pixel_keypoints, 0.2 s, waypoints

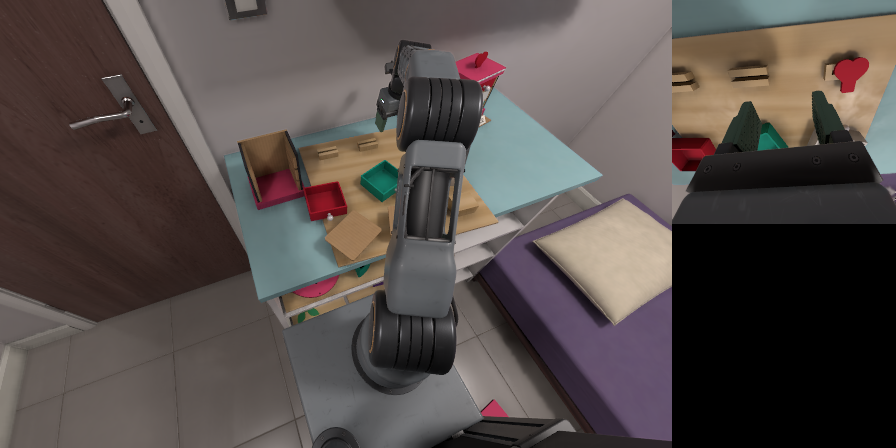R 159 -295 806, -6 41 91, 92 -32 21, 62. Base. Camera 1415, 0 -55 -83

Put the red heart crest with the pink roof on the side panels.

R580296534555350532579340531 B500500500
